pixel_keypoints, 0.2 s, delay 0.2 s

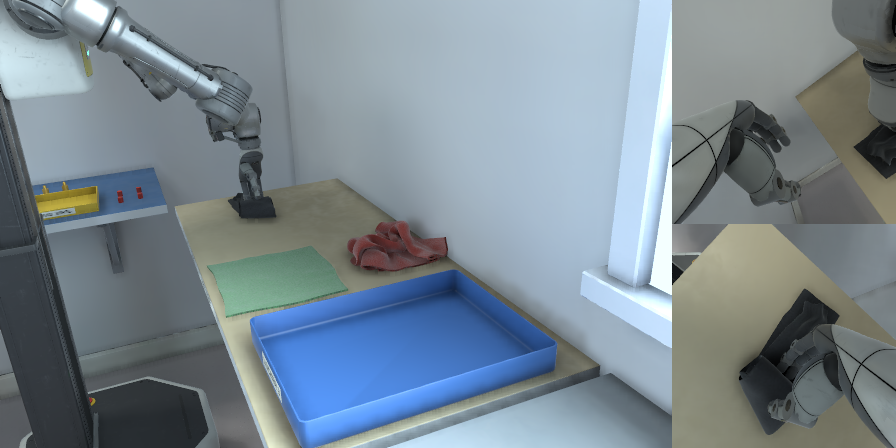R -228 -68 1659, 32 88 -35, -24 43 87, 39, tips 14 23 134, 25 79 135, 6 79 135, -12 78 131. L -341 -274 1822, 6 93 37, -93 18 -31, 50, tips 13 -17 134, 25 -84 135, 6 -84 136, -11 -84 131. Base. Camera 571, -6 -93 -37

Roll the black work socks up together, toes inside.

R408408500420453498418470503t500500500i500500500m500500500r500502500 L385309500381370501400365499t500501500i500499500m500500500r500501500 B500500500
